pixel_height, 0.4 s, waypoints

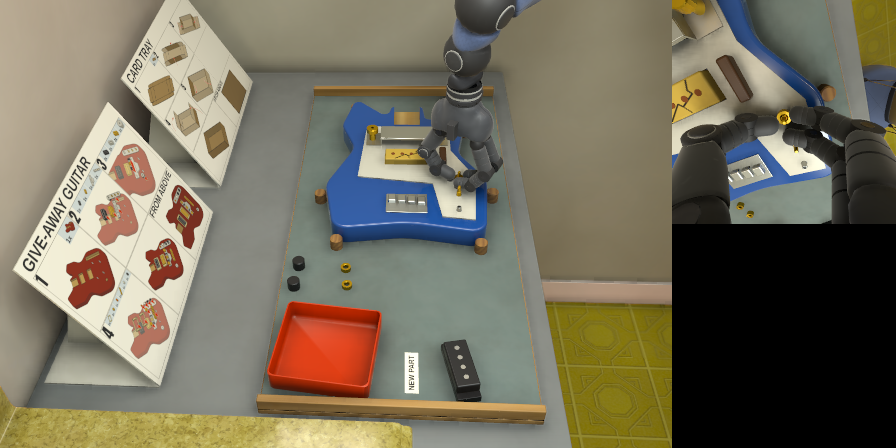R 188 851 1055, 1 100 -1, 86 -1 -52, 7, tips 0 -17 159, 15 15 160, -15 9 160. Base. Camera 911, -3 67 74, 100 5 0

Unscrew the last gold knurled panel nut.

R458179060500442500493t500503498i500496498m500499499 B500500500
